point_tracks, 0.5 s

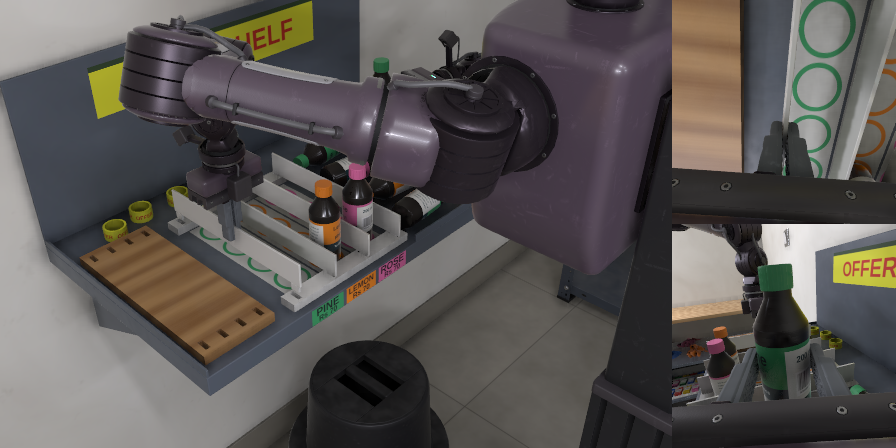R 85 -215 1346, -86 30 -41, -51 -47 72, 48. L -166 11 1210, 3 84 55, 70 -41 58, 3. Base. Camera 743, -2 -83 -56
0: (437.6, 86.4, 1.395)
1: (393.7, 108.8, 1.322)
2: (372.6, 95.3, 1.371)
10: (222.7, 163.5, 1.145)
11: (236.5, 226.7, 1.217)
12: (225.2, 232.6, 1.204)
base: (0.000, 0.000, 0.000)

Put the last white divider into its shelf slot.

0: (438.0, 86.3, 1.395)
1: (393.0, 107.8, 1.324)
2: (374.0, 95.7, 1.368)
10: (223.4, 165.3, 1.146)
11: (236.3, 228.6, 1.218)
12: (226.4, 233.8, 1.206)
